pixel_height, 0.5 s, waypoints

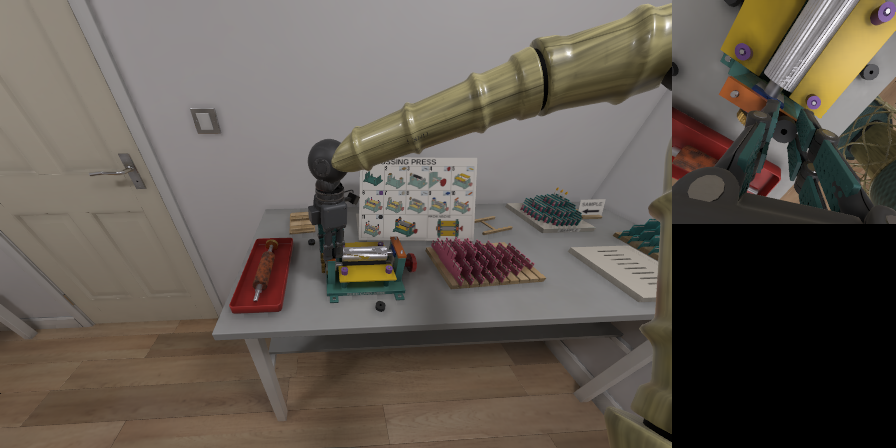R -13 376 452, 0 100 0, 36 0 -93, 21. Base. Camera 510, 0 55 83, 100 0 0

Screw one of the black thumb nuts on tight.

R329248135500463500512 B500500500
